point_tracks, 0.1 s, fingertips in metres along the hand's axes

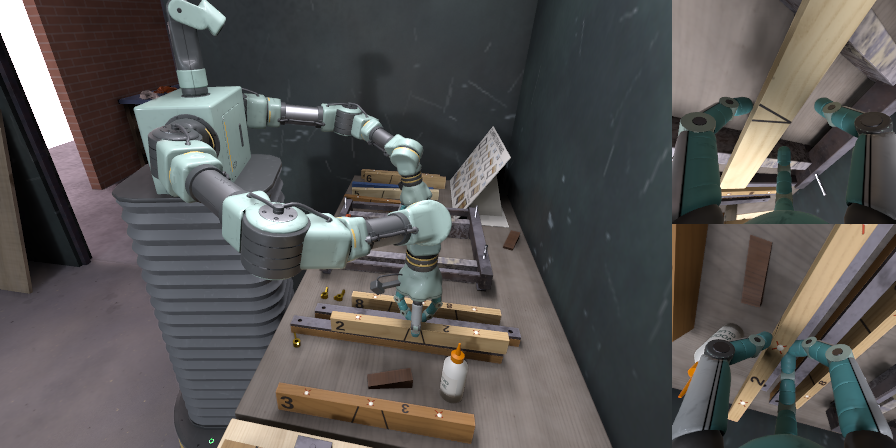R 168 206 779, 4 88 48, 25 -47 85, 15, tips 0 -23 146, 8 10 142, -6 10 142. L 268 8 1160, 28 87 41, 66 -49 57, 79, tips 0 47 147, 41 -24 147, -41 -23 146. Base. Camera 663, -3 -88 -48
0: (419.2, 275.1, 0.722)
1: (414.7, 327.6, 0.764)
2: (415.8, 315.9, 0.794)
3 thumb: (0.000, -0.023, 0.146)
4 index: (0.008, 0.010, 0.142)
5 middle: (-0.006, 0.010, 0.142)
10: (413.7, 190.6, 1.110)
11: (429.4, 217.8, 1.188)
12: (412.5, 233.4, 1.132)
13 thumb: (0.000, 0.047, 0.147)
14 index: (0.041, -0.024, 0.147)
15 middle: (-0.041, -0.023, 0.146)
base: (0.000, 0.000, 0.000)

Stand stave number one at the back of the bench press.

0: (419.7, 272.0, 0.720)
1: (415.0, 322.5, 0.768)
2: (415.6, 315.9, 0.785)
3 thumb: (0.000, -0.004, 0.138)
4 index: (0.000, 0.000, 0.136)
5 middle: (0.002, -0.002, 0.135)
10: (409.6, 190.1, 1.114)
11: (430.2, 215.6, 1.184)
12: (413.8, 232.7, 1.130)
13 thumb: (0.000, 0.048, 0.147)
14 index: (0.042, -0.024, 0.147)
